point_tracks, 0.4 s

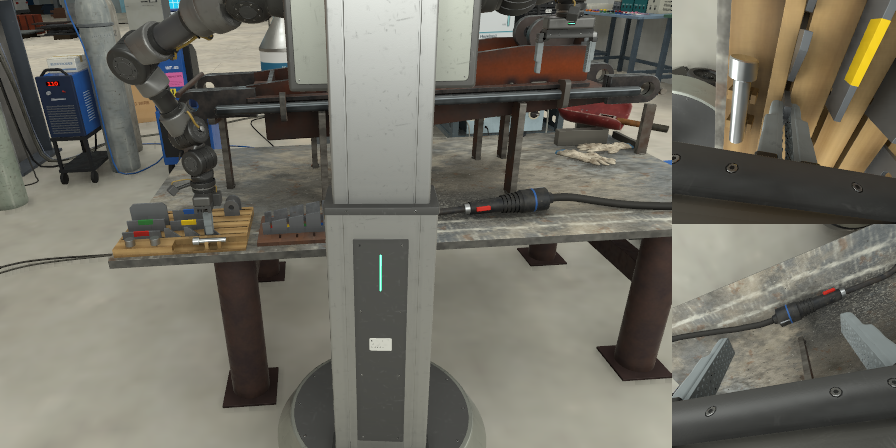R 576 -399 1317, 3 91 42, -100 0 8, 110. L -367 15 1501, 3 91 42, -6 -42 91, 5. Base. Camera 678, -4 -91 -42
0: (568.3, 16.0, 1.266)
1: (587.4, 65.9, 1.312)
2: (534.7, 67.2, 1.322)
10: (203.1, 189.4, 1.451)
11: (209.4, 226.2, 1.513)
12: (208.0, 229.9, 1.490)
base: (0.000, 0.000, 0.000)

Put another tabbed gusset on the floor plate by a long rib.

0: (568.1, 15.9, 1.267)
1: (587.2, 65.8, 1.312)
2: (534.6, 67.1, 1.323)
10: (202.5, 169.9, 1.427)
11: (208.8, 208.4, 1.487)
12: (207.4, 211.2, 1.469)
